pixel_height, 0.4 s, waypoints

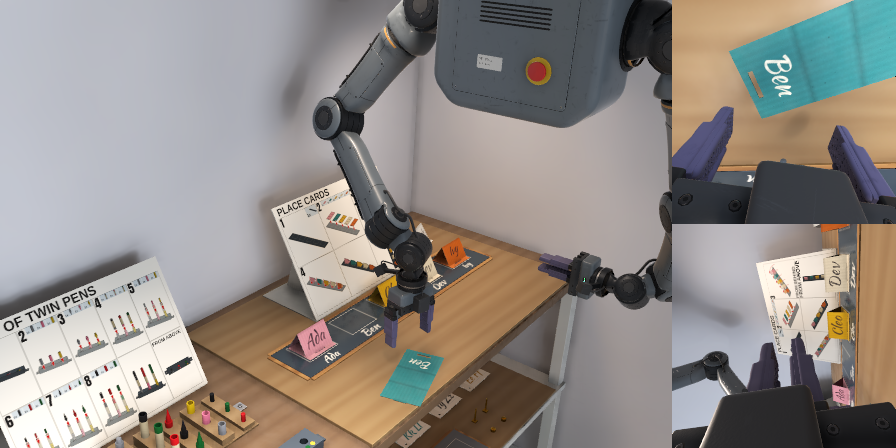R 513 821 1568, -76 0 65, 0 100 0, 16. L 175 925 1416, 0 100 1, -80 0 -59, 94. Base. Camera 1004, 0 42 91, 100 -1 0

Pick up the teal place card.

R545262183500500500499 L422333069500584501500 B500500500
